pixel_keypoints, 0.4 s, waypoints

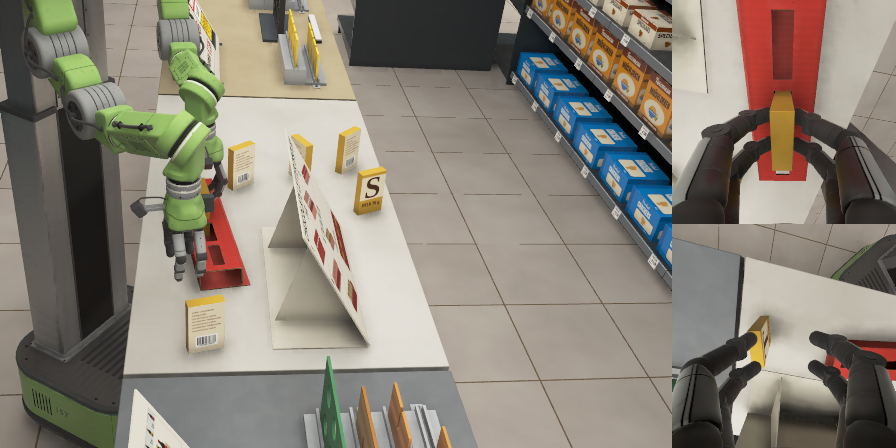R -278 67 1461, -10 83 55, -37 -54 76, 55, tips 19 -36 147, 18 35 146, -18 36 147, -18 -35 147. L -304 -71 1805, -10 82 56, -96 8 -28, 17, tips 18 14 147, 18 -18 147, -18 -17 146, -18 15 146. Base. Camera 1864, 9 -83 -55

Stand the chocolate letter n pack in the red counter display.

R368506493373607491362568494t500500500i500501501m500500500r500500500 L367382499357452499376450500t500503500i500496500m500496500r500503500 B500500500
